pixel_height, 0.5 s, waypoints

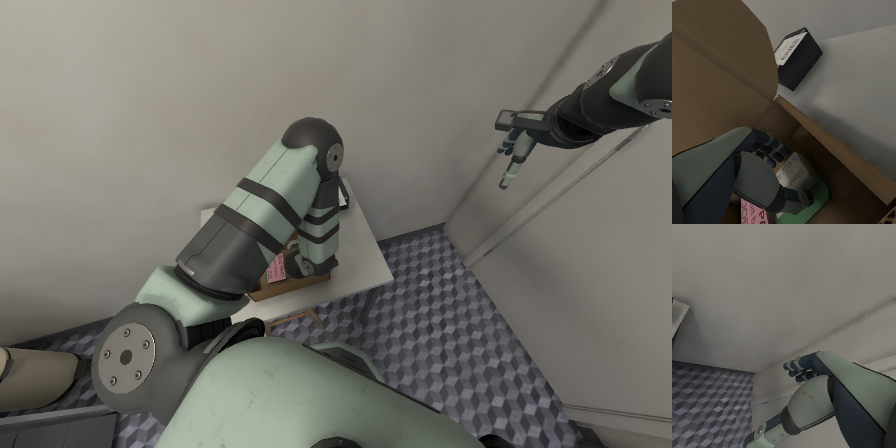R 308 281 317, 0 100 0, 39 0 92, 81, tips 13 -10 103, 18 89 104, 3 90 105, -11 90 102. L -104 651 306, -1 100 0, 29 0 -96, 49, tips 13 -8 105, 17 -70 105, 3 -70 106, -10 -70 102. Base. Head 23 56. Camera 686, 0 83 56, 100 0 0

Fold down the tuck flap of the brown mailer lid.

R504164405 L306245126500500500499t500500500i500501500m500500500r500500500 B500500500 E499500
